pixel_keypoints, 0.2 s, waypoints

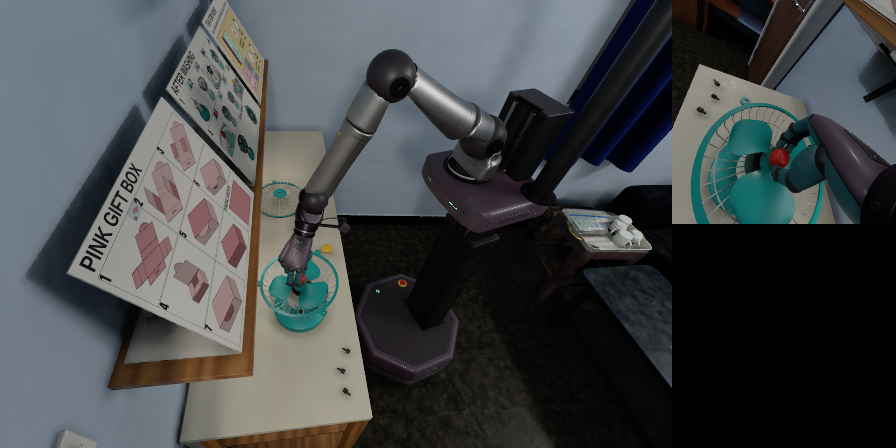R -103 153 917, -8 69 72, -37 65 -66, 25, tips 15 26 124, 23 66 125, 6 66 125, -10 42 56, -22 42 51. Base. Camera 957, 8 -68 -73

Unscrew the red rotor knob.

R462538500463570495463584505t499516496i499493498m500491497r500502499l500500500 B500500500
